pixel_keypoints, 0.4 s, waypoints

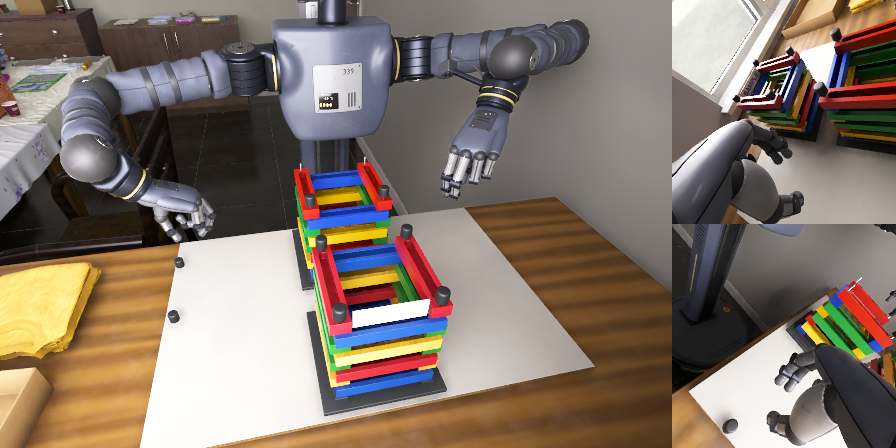R -290 15 742, 1 79 61, 88 -30 38, 30, tips 15 24 124, 24 69 125, 7 69 125, -10 40 66, -21 39 59. L 220 -71 677, 0 79 61, 57 -50 65, 41, tips 15 -19 124, 24 -74 125, 6 -75 125, -10 -41 66, -21 -39 59. Base. Camera 564, 0 -79 -61

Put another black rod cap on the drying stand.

R323462543325543535353528542t500500500i500500500m500500500l500500500 L635345501626429503613452498t500500500i500499500m500500500r500500499l501500500 B500500500
